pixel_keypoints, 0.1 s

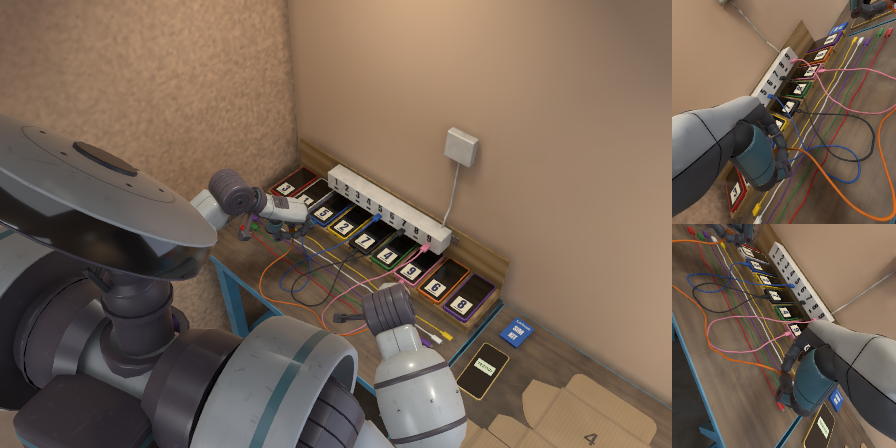R 129 233 1254, 14 71 69, 19 -70 69, 0, tips 24 45 133, 28 70 136, 9 55 81. L -111 30 1436, 2 53 85, -95 28 -14, 0, tips 24 -47 134, 28 -66 136, 9 -54 89. Base. Camera 1177, -1 -69 -72

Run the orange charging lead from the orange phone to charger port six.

R557594506559649507559638507t503519489i502481488m500501499 L464475499466516499473514497t501497498i501504498m500500500 B500500500
